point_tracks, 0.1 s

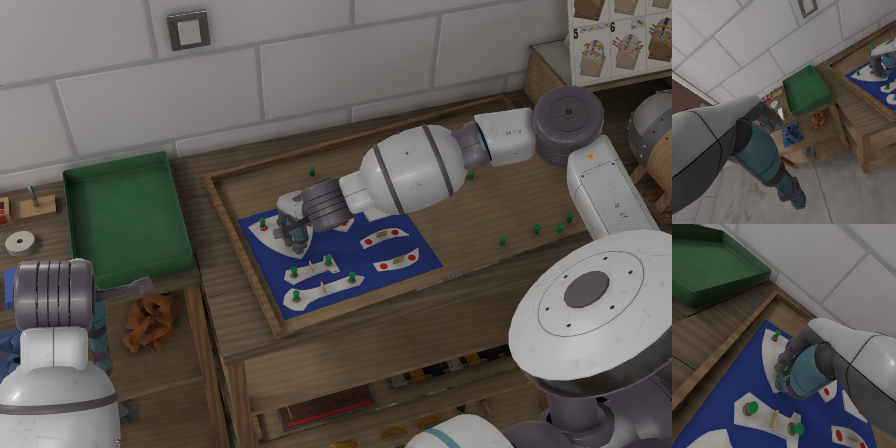R -85 38 1596, -2 66 75, -40 -69 60, 5, tips 21 44 154, 33 70 155, 9 69 154. L -361 153 1107, -1 69 72, 45 65 -61, 119, tips 21 14 152, 30 -130 154, 6 -130 154. Base. Camera 1221, 1 -69 -72
0: (293.7, 202.2, 1.506)
1: (297.2, 244.8, 1.588)
2: (292.8, 236.6, 1.603)
3: (0.021, 0.044, 0.154)
4: (0.033, 0.070, 0.155)
5: (0.009, 0.069, 0.154)
10: (71.0, 274.8, 1.020)
11: (103.0, 362.6, 1.064)
12: (79.4, 293.4, 1.149)
13: (0.021, 0.014, 0.152)
14: (0.030, -0.130, 0.154)
15: (0.006, -0.130, 0.154)
base: (0.000, 0.000, 0.000)

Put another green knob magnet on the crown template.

0: (293.8, 202.1, 1.506)
1: (297.4, 245.0, 1.588)
2: (292.8, 236.2, 1.604)
3: (0.021, 0.043, 0.154)
4: (0.033, 0.071, 0.155)
5: (0.009, 0.070, 0.154)
10: (71.0, 274.8, 1.020)
11: (103.1, 362.6, 1.064)
12: (79.4, 293.5, 1.149)
